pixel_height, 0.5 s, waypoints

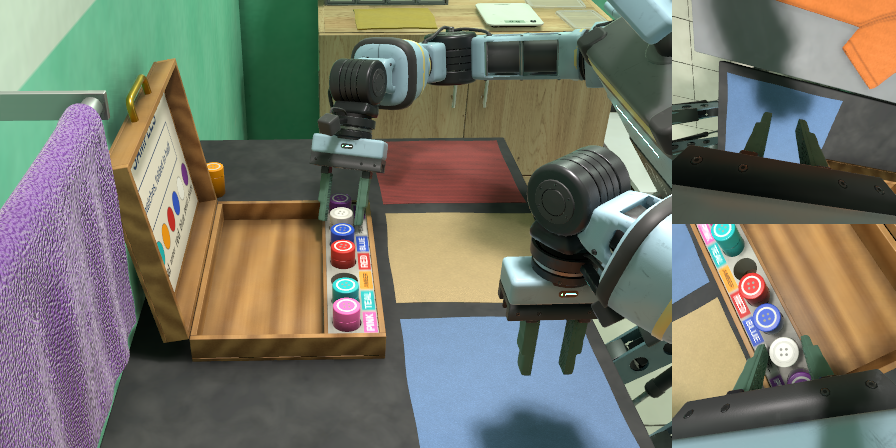R 9 621 1032, -12 87 -48, -97 -1 24, 46. L 225 557 625, 0 100 0, -100 0 -4, 34. Base. Camera 680, 0 53 85, 100 0 0

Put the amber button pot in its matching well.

R341204076500500500503 B500500500
